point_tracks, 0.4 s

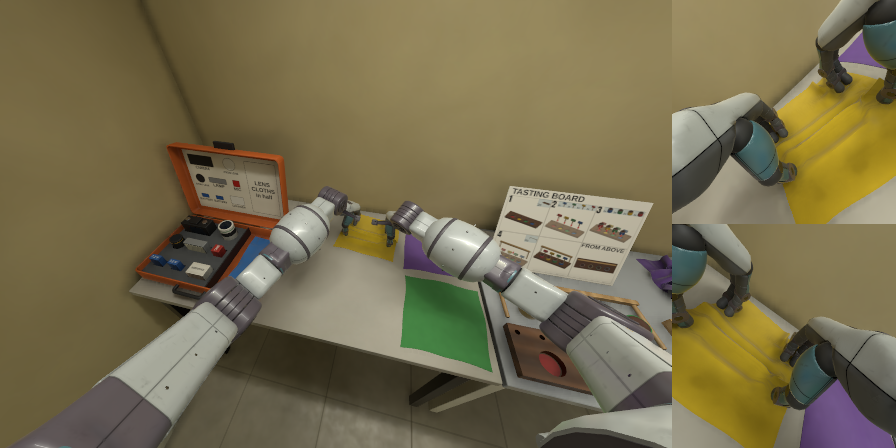R 224 54 944, 0 71 71, 17 -70 70, 52, tips 21 22 153, 30 94 154, 6 94 154. L 61 12 985, -1 70 71, -49 62 -62, 51, tips 21 -22 153, 30 -94 154, 6 -94 154. Base. Head -5 45. Camera 1525, 0 -71 -71
0: (393.2, 214.9, 0.859)
1: (388.0, 242.2, 0.919)
2: (388.1, 229.6, 0.969)
3: (0.021, 0.022, 0.153)
4: (0.030, 0.094, 0.154)
5: (0.006, 0.094, 0.154)
10: (350.3, 205.0, 0.900)
11: (345.1, 230.9, 0.964)
12: (352.3, 220.8, 1.007)
13: (0.021, -0.022, 0.153)
14: (0.030, -0.094, 0.154)
15: (0.006, -0.094, 0.154)
base: (0.000, 0.000, 0.000)
head: (-0.089, 0.786)

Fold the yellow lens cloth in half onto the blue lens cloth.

0: (392.9, 215.9, 0.864)
1: (387.8, 243.1, 0.923)
2: (387.9, 230.5, 0.974)
4: (0.030, 0.094, 0.155)
10: (350.3, 206.1, 0.905)
11: (345.0, 231.9, 0.967)
12: (352.3, 221.7, 1.012)
13: (0.021, -0.021, 0.154)
14: (0.030, -0.093, 0.154)
15: (0.006, -0.094, 0.155)
